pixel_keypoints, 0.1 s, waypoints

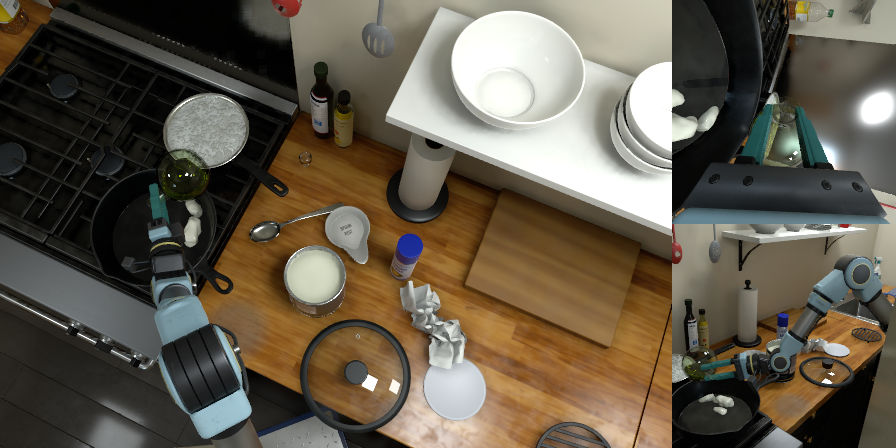R -397 -64 1284, -28 -80 53, -10 -53 -84, 32. Camera 1376, 0 -34 -94

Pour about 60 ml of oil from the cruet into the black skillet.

R329521500324458489321451510
